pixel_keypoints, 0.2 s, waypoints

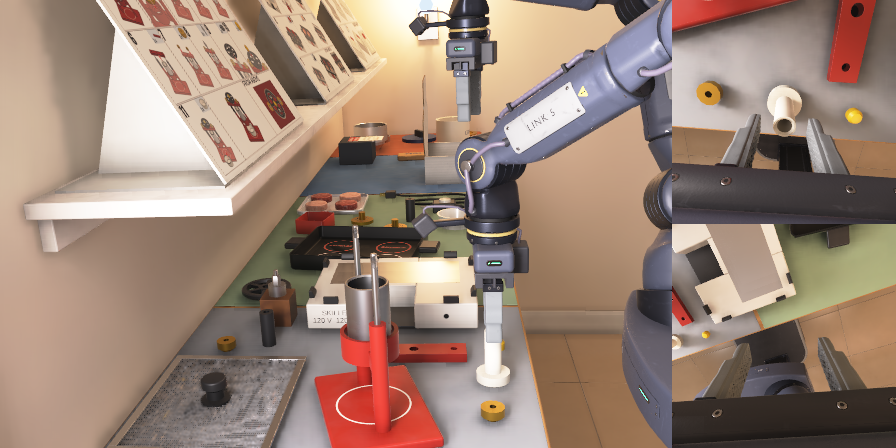R 225 -191 1241, 7 96 28, 39 -28 87, 64. L 208 134 975, 7 96 28, 15 -29 95, 44. Base. Camera 500, -7 -96 -28

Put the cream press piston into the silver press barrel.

R630222500 L654532503653644503656675503 B500500500
